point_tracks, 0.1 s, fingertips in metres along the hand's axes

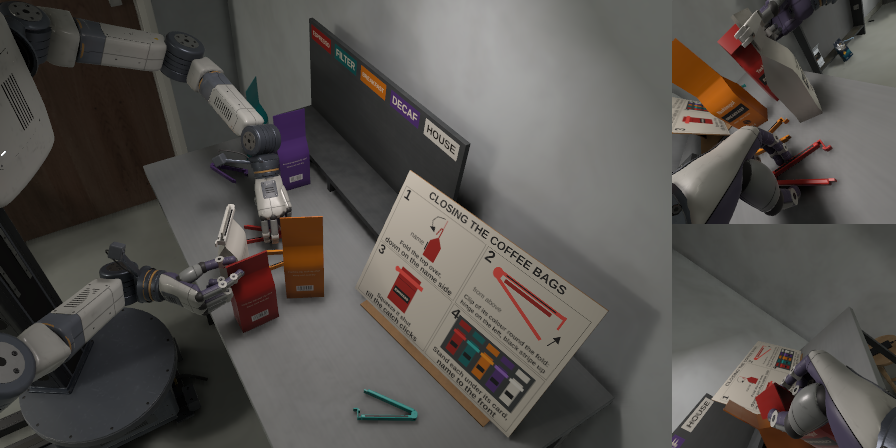R -191 88 938, 86 -41 30, 50 62 -60, 14, tips 15 21 125, 16 58 126, 6 43 74, -10 40 66, -22 39 59. L -162 17 1215, -1 71 71, -26 -68 68, 36, tips 15 -20 124, 24 -71 125, 7 -71 125, -10 -40 66, -21 -39 60. Base. Camera 891, 1 -71 -71
0: (171.8, 299.1, 0.902)
1: (229.8, 264.0, 0.948)
2: (236.7, 276.4, 0.927)
3 thumb: (0.015, 0.021, 0.125)
4 index: (0.016, 0.058, 0.126)
5 middle: (0.006, 0.043, 0.074)
6 ring: (-0.010, 0.040, 0.066)
7 little: (-0.022, 0.039, 0.059)
10: (263.8, 193.2, 1.130)
11: (266.3, 222.3, 1.234)
12: (270.1, 238.3, 1.196)
13 thumb: (0.015, -0.020, 0.124)
14 index: (0.024, -0.071, 0.125)
15 middle: (0.007, -0.071, 0.125)
16 ring: (-0.010, -0.040, 0.066)
17 little: (-0.021, -0.039, 0.060)
base: (0.000, 0.000, 0.000)

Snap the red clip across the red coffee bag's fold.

0: (172.8, 300.4, 0.902)
1: (231.5, 266.5, 0.945)
2: (236.9, 276.2, 0.929)
3 thumb: (0.015, 0.028, 0.124)
4 index: (0.016, 0.054, 0.124)
5 middle: (0.006, 0.043, 0.072)
6 ring: (-0.010, 0.040, 0.064)
7 little: (-0.021, 0.039, 0.058)
10: (263.8, 193.1, 1.130)
11: (266.6, 223.4, 1.231)
12: (269.9, 237.1, 1.198)
13 thumb: (0.015, -0.024, 0.124)
14 index: (0.024, -0.066, 0.125)
15 middle: (0.007, -0.066, 0.125)
